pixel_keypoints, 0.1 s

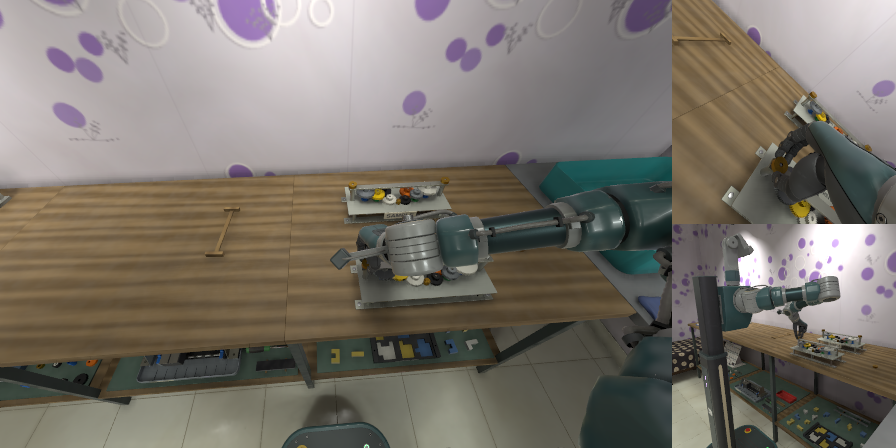R 73 88 566, 0 66 75, -21 -73 65, 16, tips 15 31 124, 24 63 125, 7 62 125, -9 40 58, -21 40 53. Base. Camera 590, 0 -67 -74

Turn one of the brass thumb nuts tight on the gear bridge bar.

R536504500531562507531550491t503524490i497486495m499488495r500501499l500501499 B500500500
